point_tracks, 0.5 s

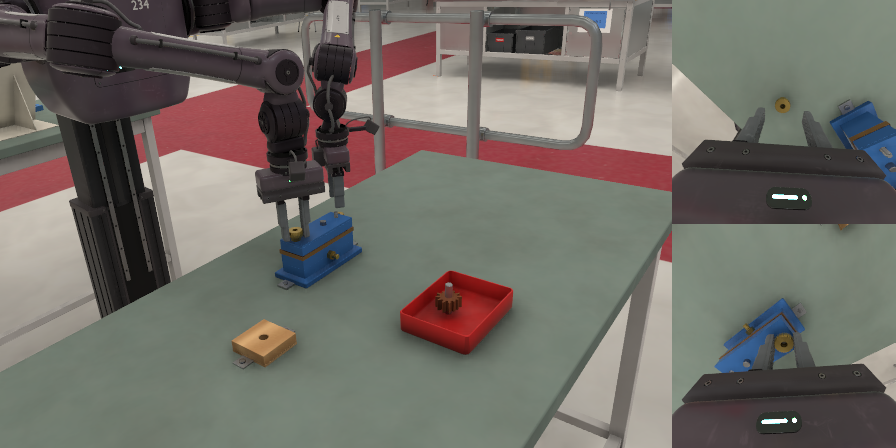R -73 14 1073, 7 91 42, -94 20 -28, 26. L 2 -60 1297, 6 91 42, 19 40 -90, 54. Base. Camera 552, -6 -91 -42
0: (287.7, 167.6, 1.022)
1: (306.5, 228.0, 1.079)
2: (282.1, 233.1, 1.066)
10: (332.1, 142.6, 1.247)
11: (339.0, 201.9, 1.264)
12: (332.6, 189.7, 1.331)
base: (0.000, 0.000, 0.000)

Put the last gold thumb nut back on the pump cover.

0: (288.1, 167.5, 1.022)
1: (298.5, 231.9, 1.066)
2: (290.8, 229.2, 1.079)
10: (332.0, 142.6, 1.247)
11: (338.9, 201.9, 1.264)
12: (332.5, 189.6, 1.330)
